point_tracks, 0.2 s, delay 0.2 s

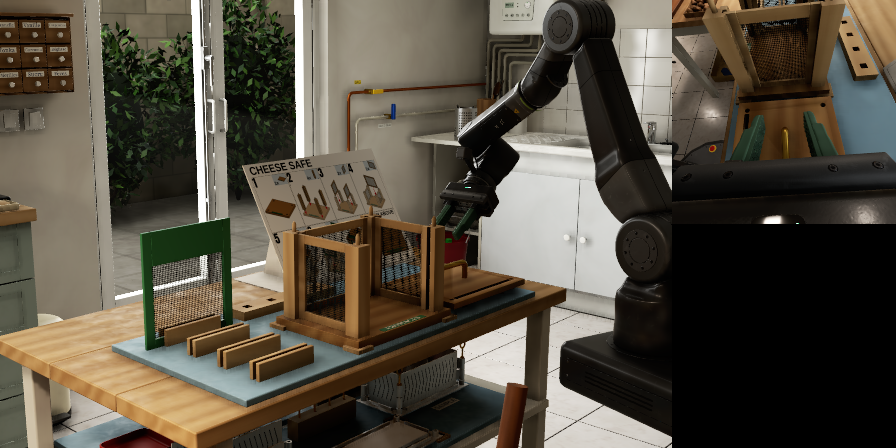R 228 15 1848, -55 70 -46, -73 -13 67, 44. Base. Camera 535, 0 -98 -20
0: (473.9, 190.4, 1.904)
1: (458.9, 232.2, 1.827)
2: (433.7, 228.1, 1.870)
base: (0.000, 0.000, 0.000)

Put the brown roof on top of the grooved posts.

0: (492.3, 206.2, 1.953)
1: (477.3, 246.8, 1.876)
2: (452.7, 242.3, 1.919)
